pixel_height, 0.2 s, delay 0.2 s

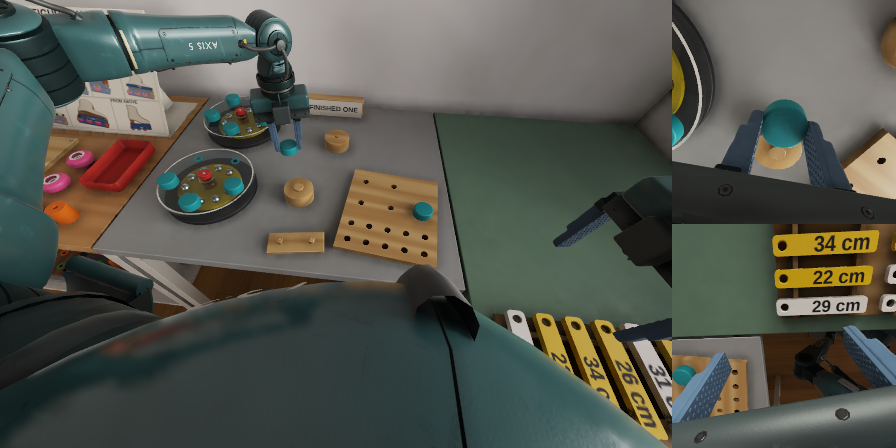R 309 283 118, -1 100 1, 7 1 -100, 106. L -111 366 489, 0 100 0, 98 0 18, 39. Base. Head 17 54. Camera 466, 0 81 58, 100 0 0

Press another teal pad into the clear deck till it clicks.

R596281184 L247137100500500500462 B500500500 E500500
